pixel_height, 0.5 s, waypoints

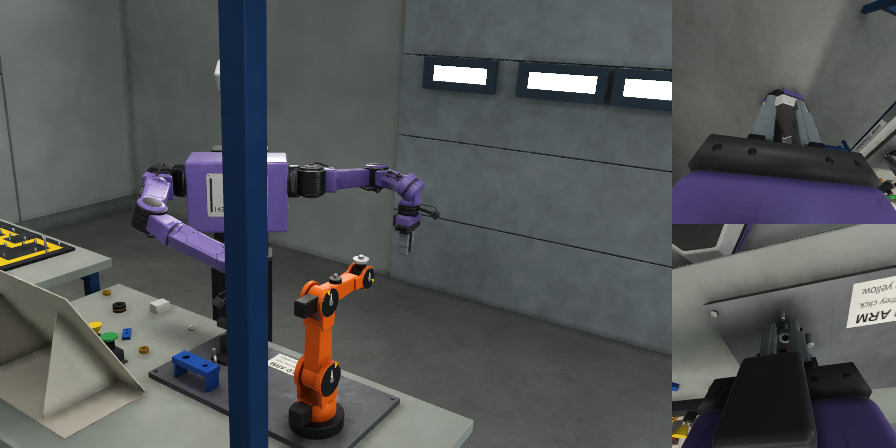R -237 870 1630, 0 100 0, 82 0 -57, 18. L 250 710 1953, -1 100 0, -49 -1 -87, 26. Base. Camera 925, 1 31 95, 100 -3 0

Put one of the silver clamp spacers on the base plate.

R244339041500500500482 L405248215500500500500 B500500500
